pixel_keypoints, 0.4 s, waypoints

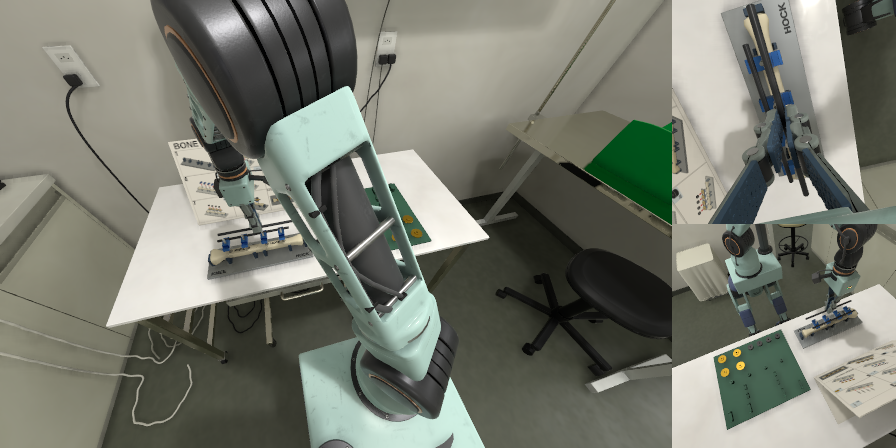R -230 2 646, 1 65 76, 24 73 -63, 6. Base. Camera 1421, 0 -65 -76

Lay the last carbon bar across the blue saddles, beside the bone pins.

R401474537416513527415520536
